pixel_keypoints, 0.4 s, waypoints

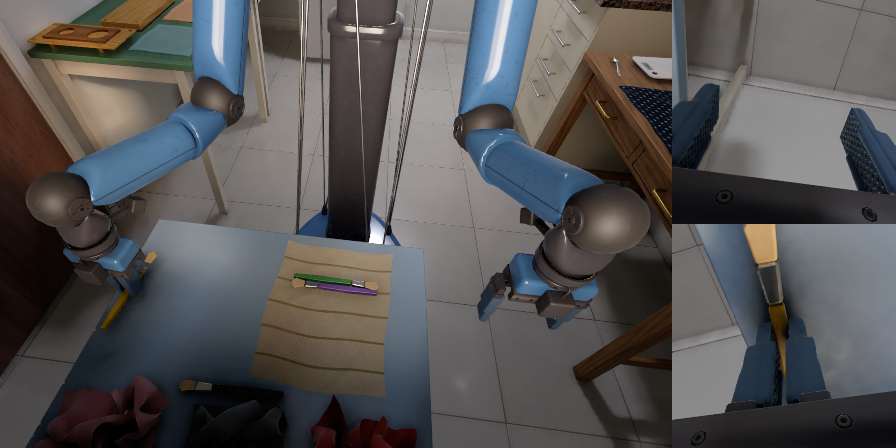R -376 111 658, -3 65 76, 98 17 -11, 10. L 282 139 559, -3 65 76, 99 11 -6, 94. Base. Camera 727, 3 -65 -76

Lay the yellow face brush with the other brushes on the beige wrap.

R278513462304573469315581466 L718569500
